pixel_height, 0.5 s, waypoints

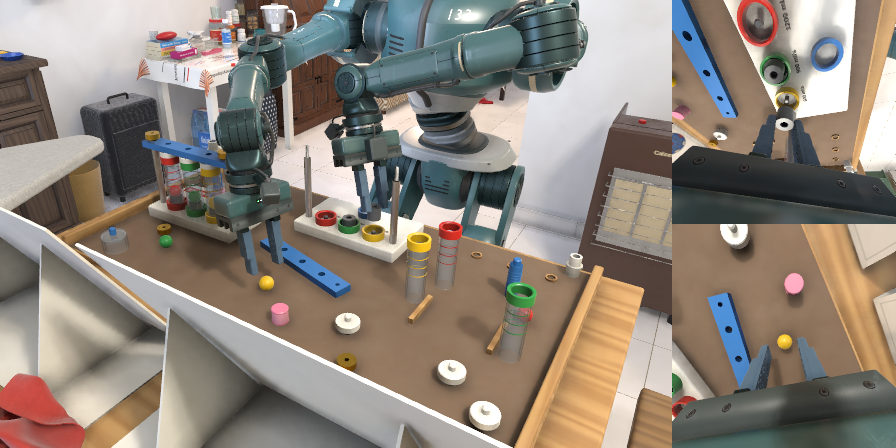R -114 460 719, 11 98 -13, -75 0 -66, 38. L 67 421 845, 15 94 -31, 90 0 44, 23. Base. Camera 526, 0 48 88, 100 0 0

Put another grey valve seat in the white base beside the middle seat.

R265270048 L373209092500500500477 B500500500
